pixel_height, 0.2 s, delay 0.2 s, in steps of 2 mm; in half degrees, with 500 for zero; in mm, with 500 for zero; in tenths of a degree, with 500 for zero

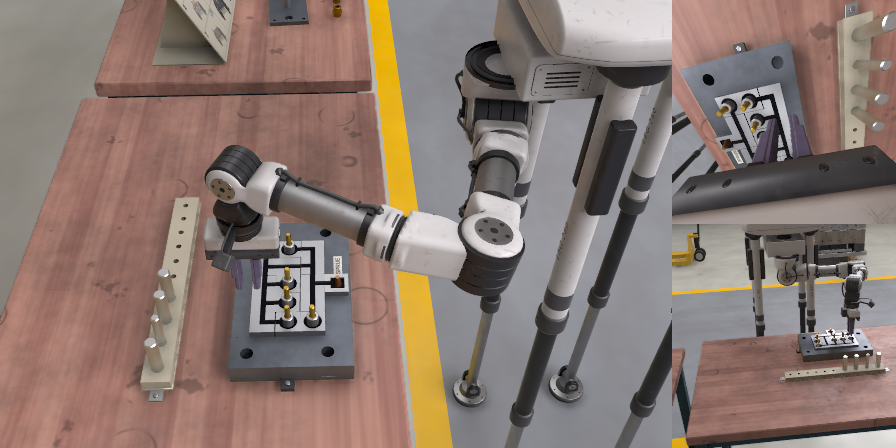R -148 914 810, 0 100 0, -100 0 -2, 17. Base. Camera 1895, -1 70 72, 100 1 0

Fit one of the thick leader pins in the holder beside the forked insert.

R179261489500500500516
